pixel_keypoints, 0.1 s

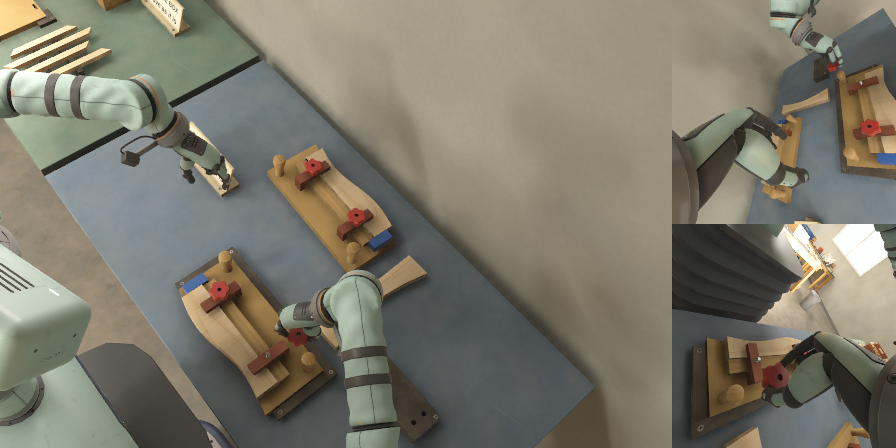R -70 200 1162, -3 51 86, -98 -18 7, 23, tips 13 13 104, 13 59 105, 5 38 52. L -231 -77 1172, -5 51 86, -98 -18 5, 33, tips 13 -8 104, 13 -70 105, 5 -37 62. Base. Camera 2066, 5 -51 -86

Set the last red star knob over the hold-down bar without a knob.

R433632506443670508428671504t501516497i502485496m500500500 L364374500359432500385439500t500500500i500500500m500501499 B500500500
